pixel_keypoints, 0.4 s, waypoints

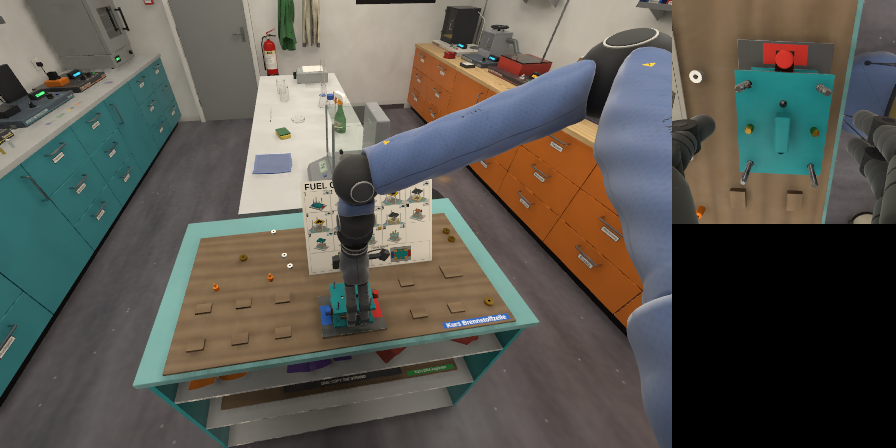R 42 185 751, 1 73 68, 13 67 -73, 135, tips 0 -80 177, 15 78 179, -15 77 178. Base. Head -4 42. Camera 757, 0 -74 -67

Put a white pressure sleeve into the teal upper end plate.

R517546470511563463519624486t500512500i500482500m500482500 B500500500 E499500
